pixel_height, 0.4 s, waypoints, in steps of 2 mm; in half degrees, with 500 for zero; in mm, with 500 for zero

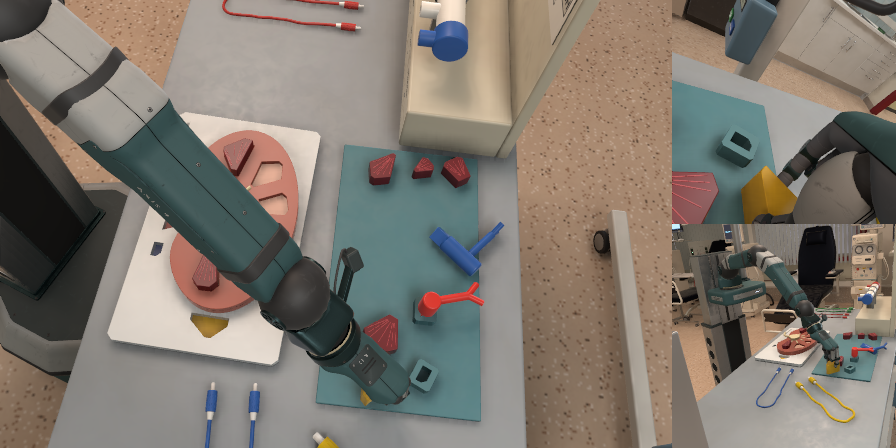R 96 765 147, 7 99 8, 75 0 -66, 15, tips 16 26 124, 15 68 125, 7 44 64. Camera 1664, 5 90 44, 100 -5 0

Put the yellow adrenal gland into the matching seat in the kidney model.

R376377449481467513485t500507498i501492498m500501499
